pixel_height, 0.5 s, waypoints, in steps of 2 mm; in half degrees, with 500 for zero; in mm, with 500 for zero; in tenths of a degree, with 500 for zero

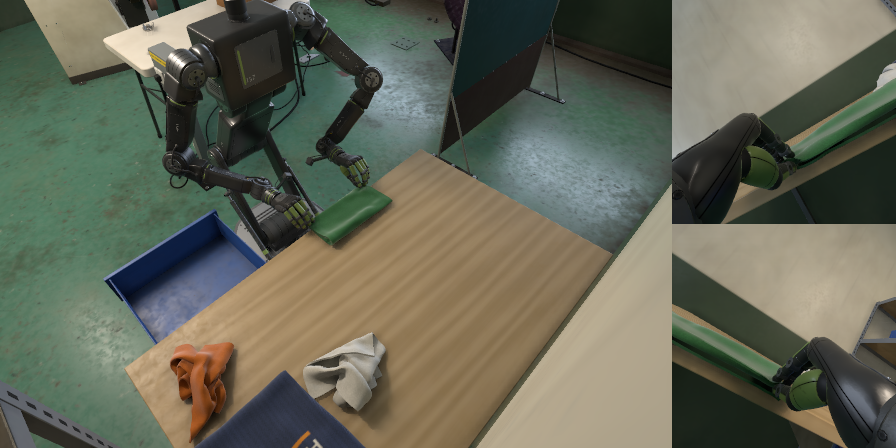R -135 1028 905, 64 57 -52, 39 -82 -42, 0, tips 16 38 124, 22 52 126, 5 50 126, -13 47 121, -28 49 109. L 39 1029 1072, 47 57 -67, -40 82 42, 0, tips 16 -36 124, 21 -52 126, 2 -50 127, -12 -47 121, -28 -49 109. Base. Camera 1849, -3 76 65, 100 5 0

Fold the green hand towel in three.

R305217410497499497500t504534482i496479490m500490494l500500500 L355181409497500497499t504466483i497523490m503512493r500500500 B500500500
